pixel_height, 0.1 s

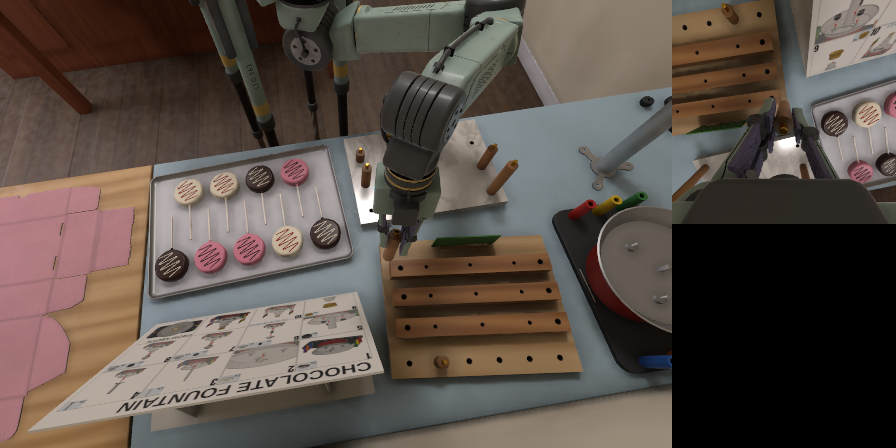R 79 517 196, -2 98 -22, -99 1 11, 21. Base. Camera 694, -3 92 40, 100 4 0

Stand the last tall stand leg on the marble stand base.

R383206167502500501480 B500500500
